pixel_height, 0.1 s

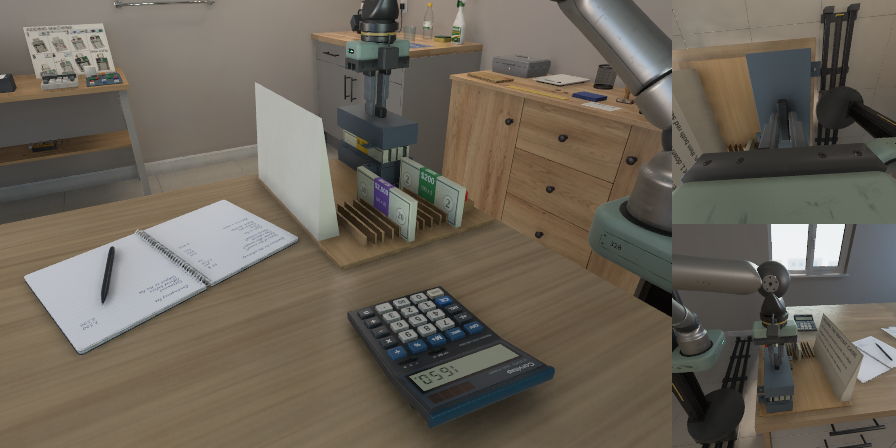R 74 215 846, -1 100 0, 88 1 47, 13. Base. Camera 350, -1 49 87, 100 1 0

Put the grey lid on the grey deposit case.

R374108133501500499487 B500500500
